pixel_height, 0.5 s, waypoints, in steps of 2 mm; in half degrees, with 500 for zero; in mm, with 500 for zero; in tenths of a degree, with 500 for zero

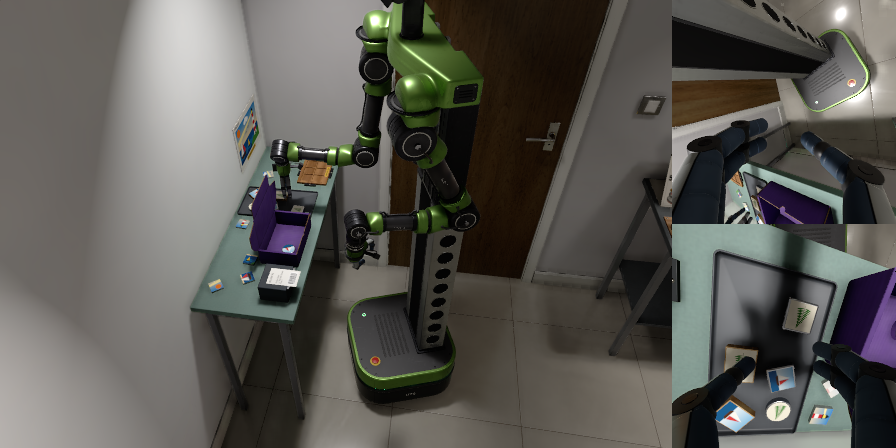R -277 1417 1695, 4 99 -16, 12 -17 -98, 62, tips 0 -40 145, 12 39 146, -12 39 147. L 46 1342 1233, 28 80 54, -44 60 -67, 36, tips 0 27 146, 12 -26 147, -12 -26 147. Base. Camera 2364, -3 69 72, 100 4 0

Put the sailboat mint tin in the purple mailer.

R270194458512499487501t500500500i500499500m500500500 L364253511500499500501t500500500i500500500m500500500 B500500500
